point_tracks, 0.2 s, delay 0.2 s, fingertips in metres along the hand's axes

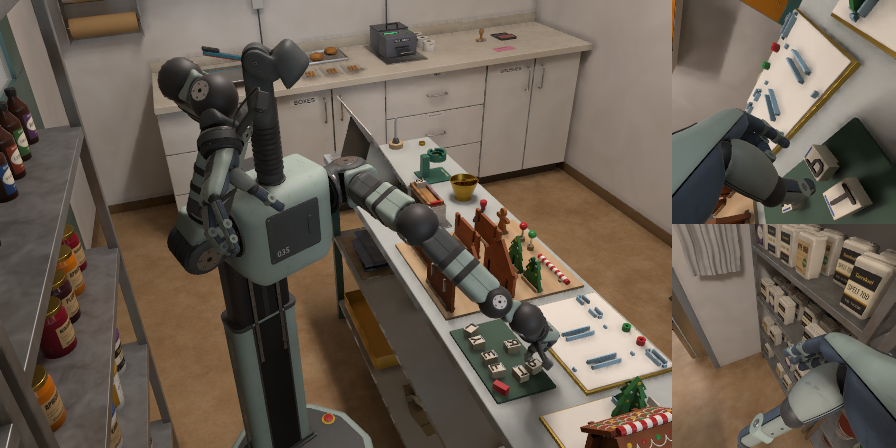R -111 3 815, 65 75 14, -56 59 -58, 81, tips 13 -10 103, 18 89 104, 3 90 105, -11 90 102. L 463 297 1362, -8 71 70, -85 32 -41, 27, tips 12 -12 104, 13 -67 106, 6 -36 62, -8 -33 55. Base. Camera 1048, -6 -85 -53
0: (195.5, 158.5, 0.798)
1: (277.2, 204.2, 0.844)
2: (230.6, 247.4, 0.786)
3 thumb: (0.013, -0.010, 0.103)
4 index: (0.018, 0.089, 0.104)
5 middle: (0.003, 0.090, 0.105)
6 ring: (-0.011, 0.090, 0.102)
10: (553.6, 321.2, 1.278)
11: (528.7, 356.2, 1.352)
12: (543.2, 347.9, 1.372)
13 thumb: (0.012, -0.012, 0.104)
14 index: (0.013, -0.067, 0.106)
15 middle: (0.006, -0.036, 0.062)
16 ring: (-0.008, -0.033, 0.055)
base: (0.000, 0.000, 0.000)

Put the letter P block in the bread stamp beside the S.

0: (195.4, 158.6, 0.798)
1: (277.1, 204.2, 0.844)
2: (230.5, 247.5, 0.785)
10: (554.2, 328.6, 1.287)
11: (529.3, 362.7, 1.362)
12: (544.0, 354.5, 1.381)
16 ring: (-0.008, -0.033, 0.056)
